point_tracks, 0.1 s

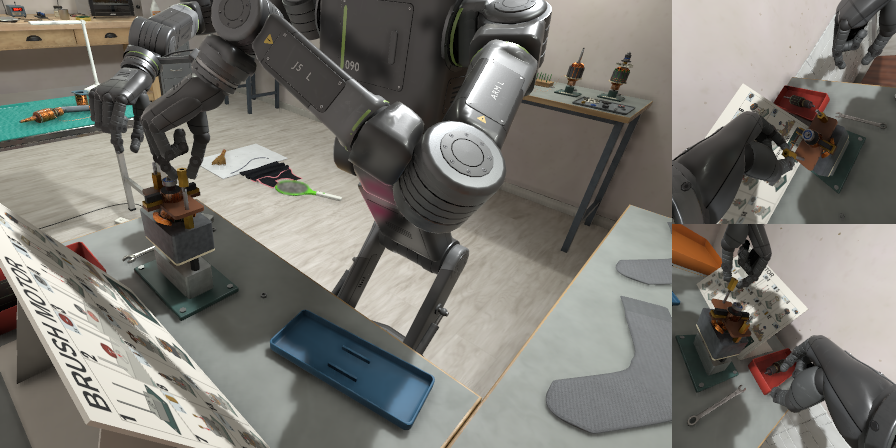R -374 -140 727, -11 97 23, -13 22 -97, 15, tips 15 25 125, 15 68 125, 6 43 74, -10 40 66, -22 39 60. L -219 -76 579, -5 86 51, 96 -10 27, 1, tips 15 -36 124, 16 -60 125, 6 -44 65, -10 -42 57, -21 -41 52. Base. Camera 1303, 6 -85 -52
0: (125.6, 73.9, 0.699)
1: (132.1, 144.1, 0.744)
2: (119.6, 144.7, 0.710)
3: (0.015, 0.025, 0.125)
4: (0.015, 0.068, 0.125)
5: (0.006, 0.043, 0.074)
6: (-0.010, 0.040, 0.066)
7: (-0.022, 0.039, 0.060)
10: (168.0, 82.7, 0.518)
11: (189.4, 169.2, 0.582)
12: (173.6, 170.2, 0.577)
13: (0.015, -0.036, 0.124)
14: (0.016, -0.060, 0.125)
15: (0.006, -0.044, 0.065)
16: (-0.010, -0.042, 0.057)
17: (-0.021, -0.041, 0.052)
base: (0.000, 0.000, 0.000)

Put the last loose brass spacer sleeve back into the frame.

0: (125.6, 73.9, 0.699)
1: (132.2, 144.2, 0.744)
2: (119.5, 144.7, 0.709)
3: (0.015, 0.024, 0.125)
10: (169.0, 86.8, 0.520)
11: (189.7, 172.5, 0.585)
12: (174.9, 173.5, 0.579)
13: (0.015, -0.042, 0.122)
14: (0.017, -0.055, 0.124)
